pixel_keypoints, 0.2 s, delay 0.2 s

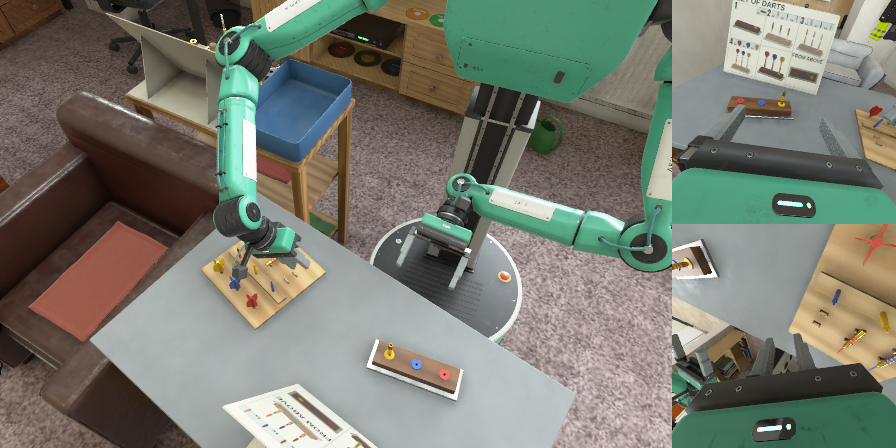R -85 89 1072, 52 49 70, -83 7 56, 29. L 195 104 1020, -46 84 -30, -88 -38 29, 110. Base. Camera 1012, 0 -60 -80

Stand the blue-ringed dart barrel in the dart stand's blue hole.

R394504541434525555421512553 L610501500 B500500500
